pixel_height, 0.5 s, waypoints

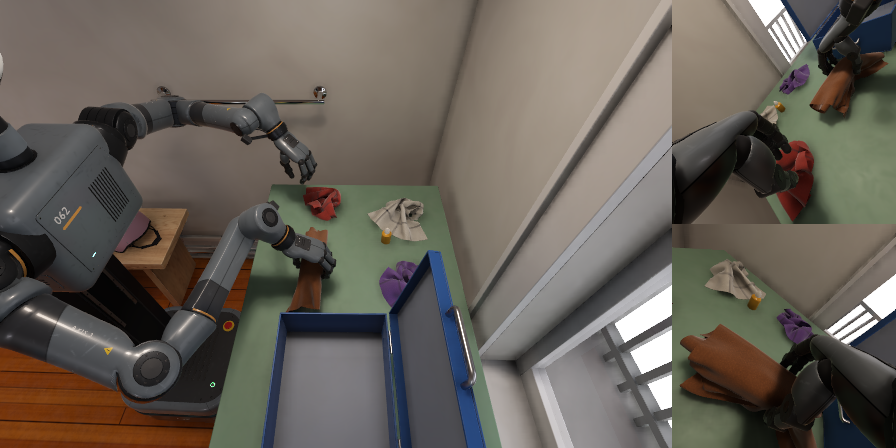R -77 749 499, 0 100 0, 100 0 -8, 58, tips 17 7 123, 27 82 125, 6 83 124, -15 79 121. L -133 674 778, 1 100 1, -89 0 45, 26, tips 16 -25 124, 25 -68 124, 6 -68 125, -14 -68 121. Base. Camera 825, -2 76 65, 100 2 0

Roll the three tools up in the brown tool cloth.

R300269061501505501486t501521498i499488499m500493499r500498500 L297176151500500500501t500500500i500500500m500499499r500501500 B500500500
